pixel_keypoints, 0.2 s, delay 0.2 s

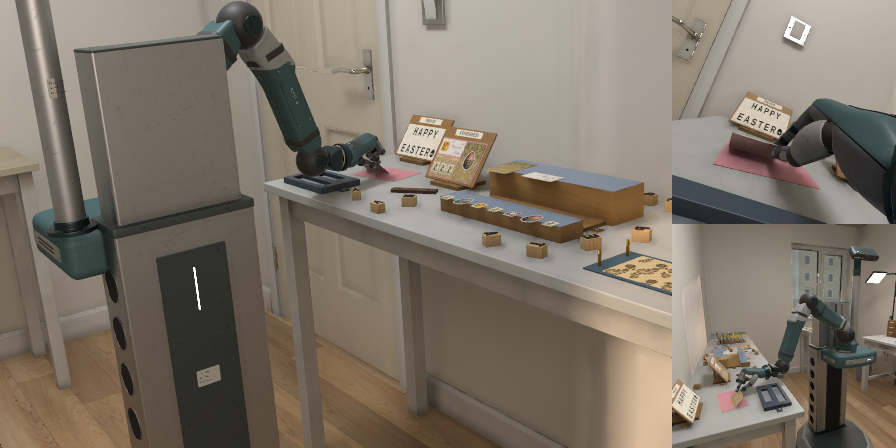R 101 -155 2083, 45 42 79, 64 -77 4, 0, tips 15 39 124, 17 51 125, 6 44 66. Base. Camera 1283, -8 -96 -28

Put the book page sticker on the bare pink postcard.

R525358506535413500541407501t503506499i500494498m500500499 B500500500
